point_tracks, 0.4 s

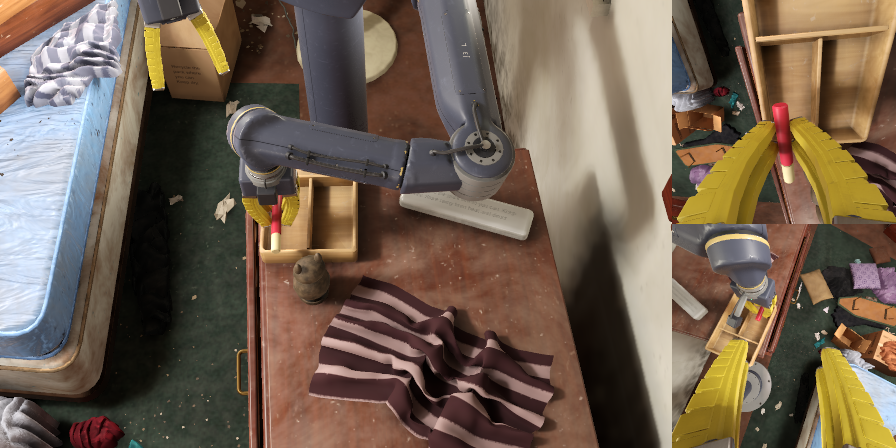R -241 -244 1339, 20 87 45, -96 26 -9, 86. L -107 -16 1467, 6 52 85, 100 -4 -4, 15. Camera 2255, -6 -50 -86
0: (169.2, 4.7, 1.285)
1: (221.2, 68.5, 1.344)
2: (159.0, 84.3, 1.335)
10: (267.6, 177.1, 1.364)
11: (285.4, 213.9, 1.466)
12: (266.5, 214.7, 1.467)

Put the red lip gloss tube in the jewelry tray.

0: (169.2, 4.7, 1.285)
1: (221.0, 68.6, 1.344)
2: (159.0, 84.2, 1.335)
10: (276.7, 154.8, 1.390)
11: (291.1, 192.1, 1.493)
12: (278.5, 192.4, 1.494)
